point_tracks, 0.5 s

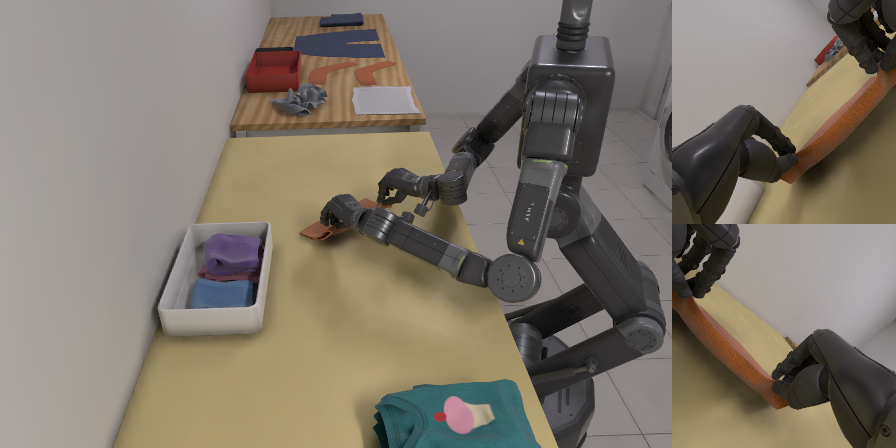R 128 -70 1530, -40 43 81, -71 -71 3, 0, tips 15 36 124, 22 50 126, 3 48 127, -13 47 121, -28 49 109. L 1 -5 1434, -40 43 81, 35 89 -30, 0, tips 19 -38 124, 22 -53 126, 8 -50 126, -13 -47 122, -28 -49 109. Base. Camera 823, -3 -85 -53
0: (403.1, 176.1, 1.433)
1: (384.1, 200.3, 1.530)
2: (379.0, 195.2, 1.531)
3: (0.015, 0.036, 0.124)
4: (0.022, 0.050, 0.126)
5: (0.003, 0.048, 0.127)
6: (-0.013, 0.047, 0.121)
7: (-0.028, 0.049, 0.109)
10: (355.4, 199.4, 1.337)
11: (336.8, 224.3, 1.432)
12: (334.1, 217.5, 1.437)
13: (0.019, -0.038, 0.124)
14: (0.022, -0.053, 0.126)
15: (0.008, -0.050, 0.126)
16: (-0.013, -0.047, 0.122)
17: (-0.028, -0.049, 0.109)
base: (0.000, 0.000, 0.000)

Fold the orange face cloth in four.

0: (407.3, 182.9, 1.431)
1: (391.1, 210.5, 1.525)
2: (385.6, 205.7, 1.527)
3: (0.021, 0.073, 0.105)
4: (0.018, 0.027, 0.114)
5: (0.005, 0.036, 0.119)
6: (-0.013, 0.047, 0.122)
7: (-0.027, 0.049, 0.109)
10: (359.8, 206.9, 1.335)
11: (344.0, 235.4, 1.426)
12: (340.9, 228.9, 1.433)
13: (0.020, -0.075, 0.104)
14: (0.018, -0.027, 0.114)
15: (0.005, -0.039, 0.120)
17: (-0.028, -0.050, 0.109)
